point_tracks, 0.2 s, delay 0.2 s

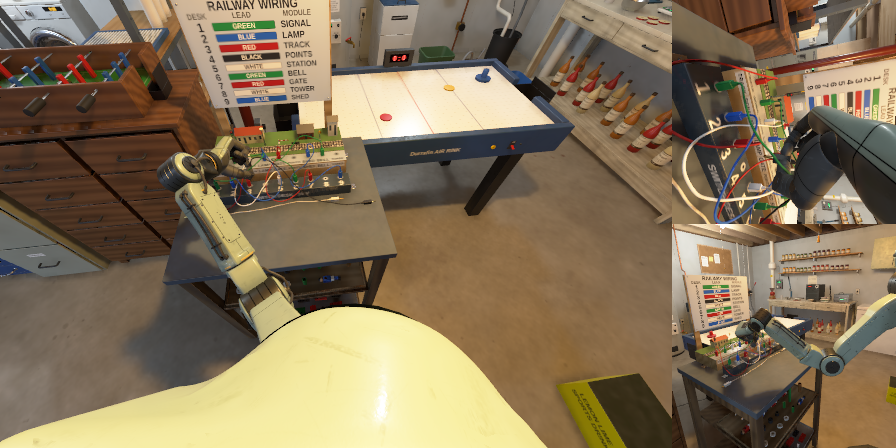R -261 -176 787, 59 11 80, -39 -83 40, 0, tips 23 42 128, 25 68 132, 8 54 75, -14 51 67. Base. Camera 668, 0 -58 -81
0: (213.9, 153.7, 0.691)
1: (252.0, 168.8, 0.783)
2: (250.4, 164.1, 0.791)
3: (0.023, 0.042, 0.128)
4: (0.025, 0.068, 0.132)
5: (0.008, 0.054, 0.075)
6: (-0.014, 0.051, 0.067)
base: (0.000, 0.000, 0.000)

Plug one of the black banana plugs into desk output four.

0: (225.2, 171.4, 0.753)
1: (263.4, 175.4, 0.831)
2: (261.2, 171.1, 0.839)
3: (0.025, 0.063, 0.117)
4: (0.029, 0.047, 0.118)
5: (0.008, 0.053, 0.076)
6: (-0.014, 0.051, 0.068)
